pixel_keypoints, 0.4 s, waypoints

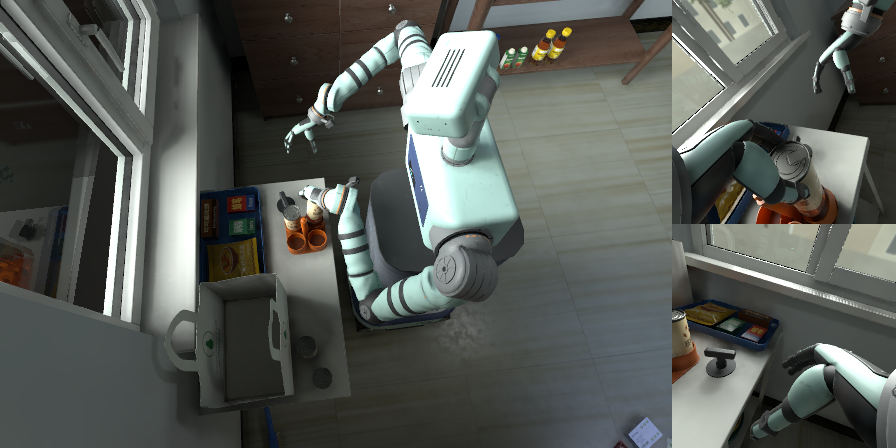R -113 -246 1358, -1 79 62, -100 -2 1, 75, tips 12 -4 105, 18 83 106, 3 83 106. L -60 -77 1240, 2 18 98, 92 39 -9, 46, tips 13 -9 104, 18 -67 105, 3 -67 105. Base. Camera 1277, 0 -37 -93

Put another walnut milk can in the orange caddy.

R464338500480389500449388500t500499500i500500500m500501500 L478445507487468506472458505t503467492i499521496m500512497 B500500500
